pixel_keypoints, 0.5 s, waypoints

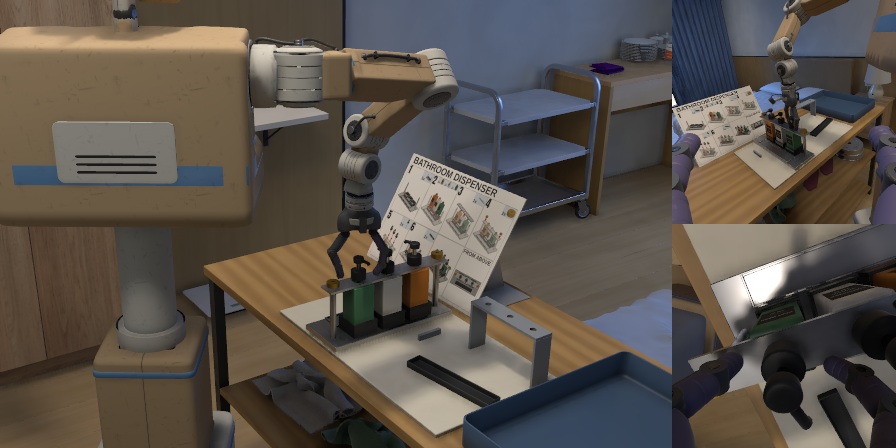R 49 100 1884, 0 93 37, 98 -7 18, 62, tips 0 -40 146, 0 39 147. L -489 -188 1868, 99 12 -11, -16 43 -89, 126, tips 0 75 146, 0 -74 147. Base. Camera 1784, 0 -93 -37

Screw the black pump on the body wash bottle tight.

R522490500505570500538566500t500505500i500495500 L218358500257385500284350500 B500500500
